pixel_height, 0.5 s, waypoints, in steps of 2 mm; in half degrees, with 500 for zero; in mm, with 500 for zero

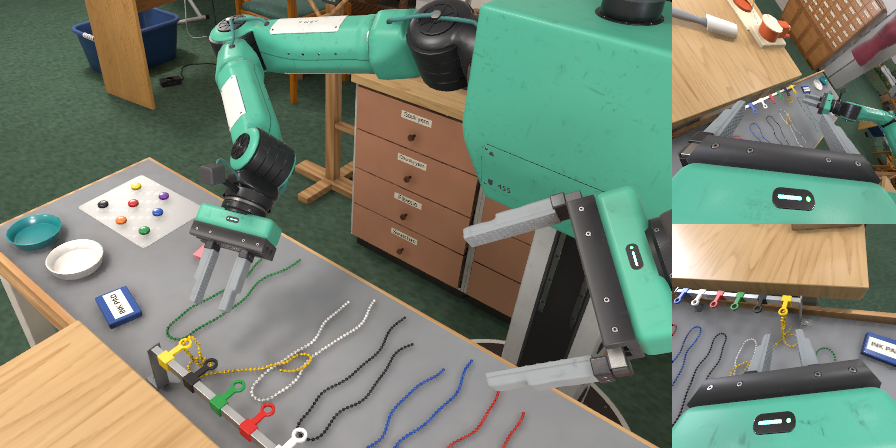R -159 553 568, -29 60 -75, -93 0 36, 34. L 127 324 331, -85 50 18, -4 -40 91, 110. Camera 1453, 1 60 80, 100 -1 0

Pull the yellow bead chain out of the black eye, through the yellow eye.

R211270471 L491302564
